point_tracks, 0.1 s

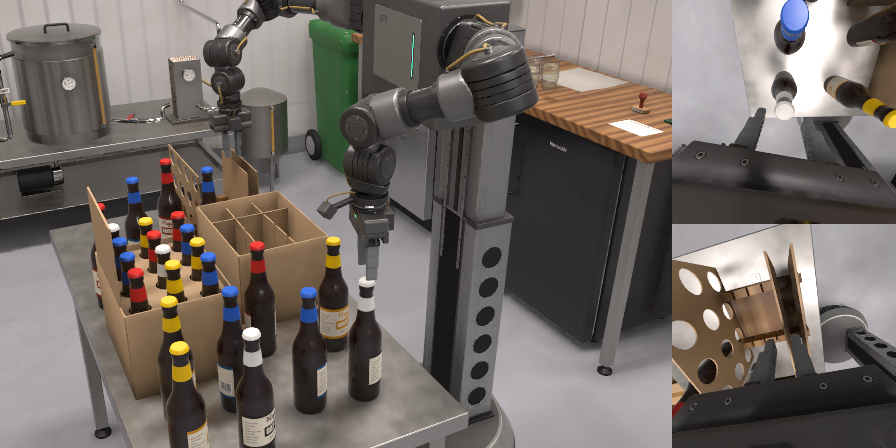R -298 -208 2170, 0 90 44, 89 -20 41, 22. L 59 78 1411, 0 90 44, -22 -43 88, 50. Base. Camera 988, 0 -90 -44
0: (229.0, 110.9, 2.117)
1: (224.6, 152.2, 2.161)
2: (238.5, 149.9, 2.178)
10: (367.7, 206.9, 1.358)
11: (361.8, 256.1, 1.441)
12: (371.2, 274.0, 1.380)
base: (0.000, 0.000, 0.000)

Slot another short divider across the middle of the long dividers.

0: (229.8, 123.6, 2.134)
1: (225.3, 164.3, 2.178)
2: (239.1, 161.9, 2.195)
10: (367.4, 206.9, 1.358)
11: (361.6, 256.1, 1.441)
12: (371.0, 274.0, 1.380)
